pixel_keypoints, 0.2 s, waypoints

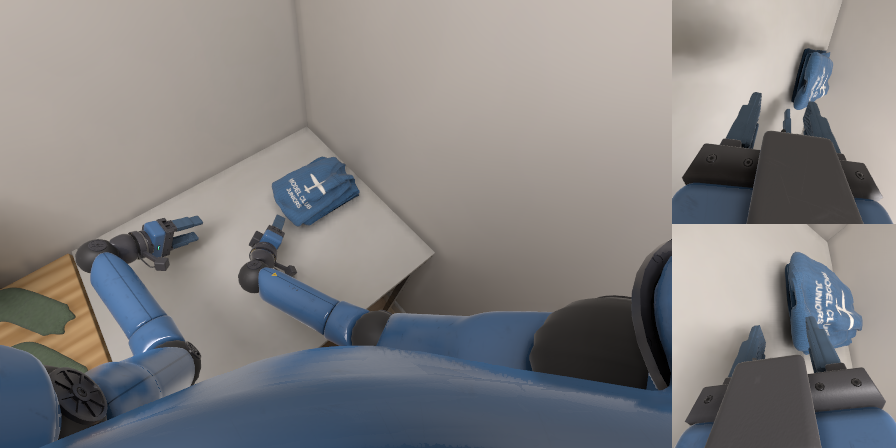R -180 9 891, 4 -51 86, 53 -72 -45, 52. L -392 14 829, 58 -26 77, 44 -70 -56, 54. Base. Camera 1641, 0 -49 -87

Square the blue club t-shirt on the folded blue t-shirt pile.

R430537504435517505446488501 L324519519370486518364514517 B500500500
